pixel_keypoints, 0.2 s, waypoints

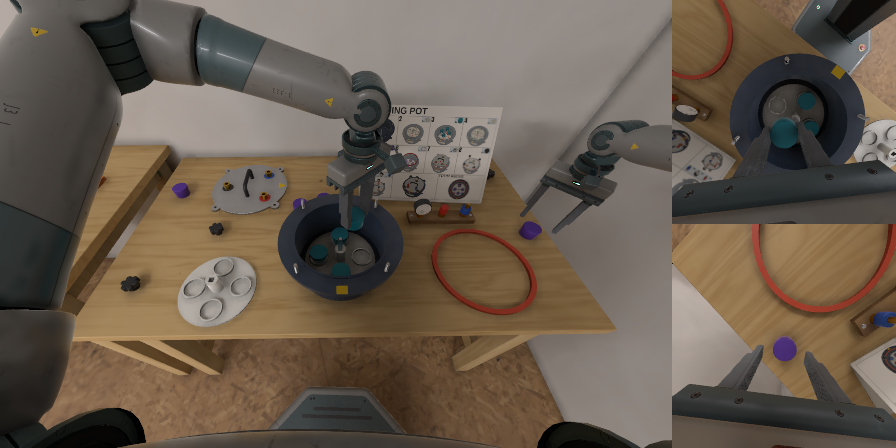R 594 -11 715, 0 65 76, -69 -55 47, 76. L 44 -18 575, 0 65 76, -72 52 -45, 47. Base. Camera 603, 0 -65 -76

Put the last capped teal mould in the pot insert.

R732446500720507500685480500 L532467588520528580535509569 B500500500
